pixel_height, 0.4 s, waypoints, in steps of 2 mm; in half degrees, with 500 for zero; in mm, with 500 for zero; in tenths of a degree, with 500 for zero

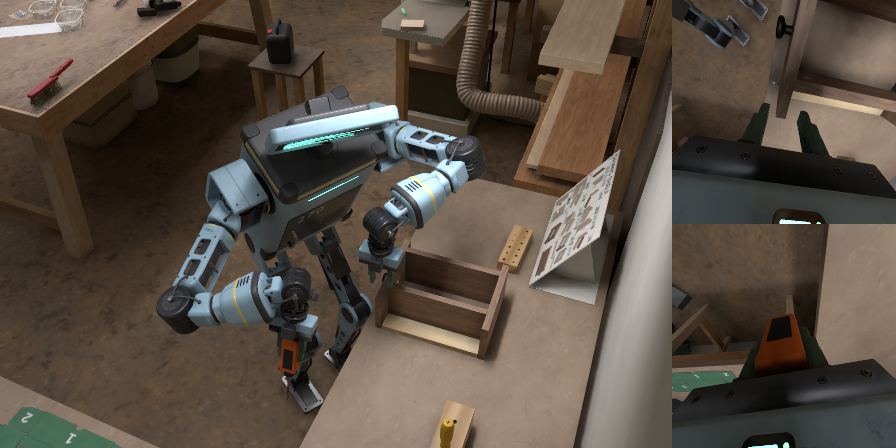R -184 1372 1010, -15 96 -22, 94 7 -32, 42. L 57 1357 1235, 1 100 0, 91 -1 -42, 40. Base. Camera 2312, -3 68 73, 100 5 0

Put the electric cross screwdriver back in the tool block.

R285336502514558481490 L381279478500500500500 B500500500
